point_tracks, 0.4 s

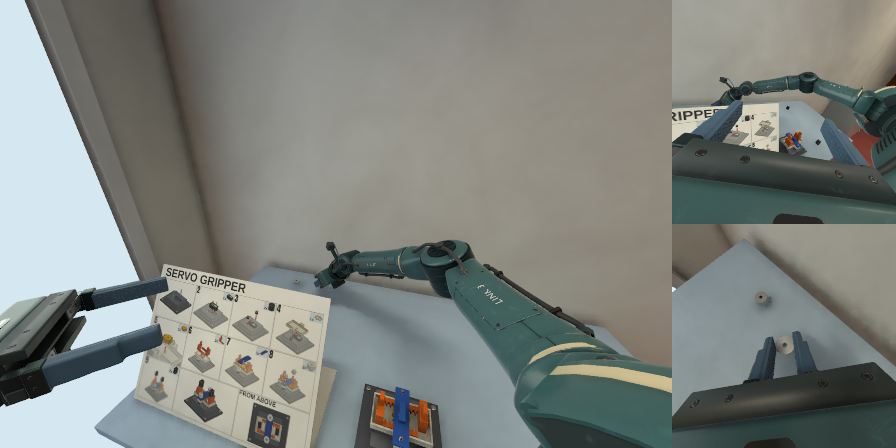R -55 208 811, -47 47 75, 73 -27 63, 25. L -220 100 269, 83 -15 53, 55 21 -81, 110. Base. Camera 1361, 0 -92 -39
0: (335.7, 270.3, 0.721)
1: (315.1, 283.3, 0.797)
2: (324.6, 278.0, 0.825)
10: (-14.9, 352.1, 0.205)
11: (144.5, 340.8, 0.217)
12: (156.4, 283.5, 0.321)
base: (0.000, 0.000, 0.000)

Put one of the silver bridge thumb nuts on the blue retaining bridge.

0: (343.7, 273.5, 0.687)
1: (322.7, 286.1, 0.765)
2: (326.8, 283.3, 0.779)
10: (-15.1, 352.2, 0.205)
11: (144.4, 340.8, 0.216)
12: (156.4, 283.5, 0.321)
